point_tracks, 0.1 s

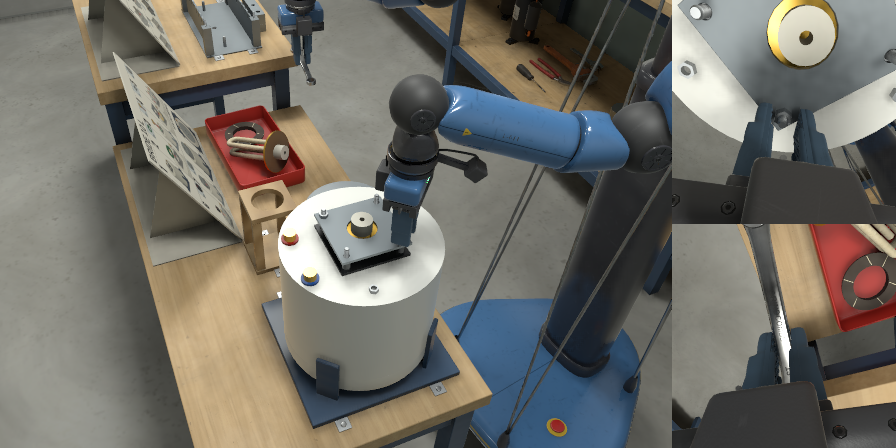R -79 -387 1502, -1 72 70, -97 17 -18, 13. L 102 10 975, -1 72 69, 35 -64 68, 21. Base. Camera 1691, 1 -72 -69
0: (299.4, 7.2, 1.419)
1: (308.1, 55.5, 1.505)
2: (294.0, 57.2, 1.499)
10: (410.3, 167.3, 0.893)
11: (406.7, 221.0, 0.989)
12: (399.0, 238.6, 0.962)
base: (0.000, 0.000, 0.000)

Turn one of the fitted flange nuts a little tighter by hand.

0: (299.4, 7.1, 1.418)
1: (305.3, 55.7, 1.504)
2: (296.8, 56.8, 1.500)
10: (410.8, 154.1, 0.887)
11: (404.9, 207.8, 0.986)
12: (401.8, 228.5, 0.953)
